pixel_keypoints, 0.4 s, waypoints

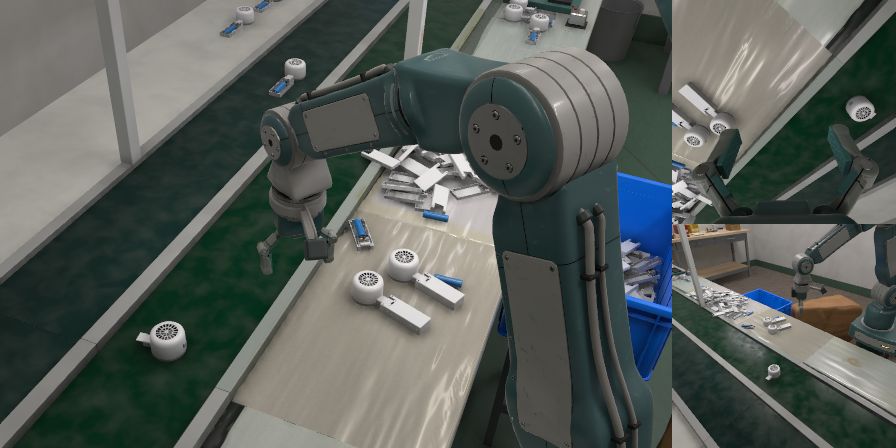R -50 54 979, -3 79 61, -95 17 -27, 70. Base. Camera 868, 4 -79 -61

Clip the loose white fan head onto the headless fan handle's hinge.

R400478542434592520373574559 B500500500
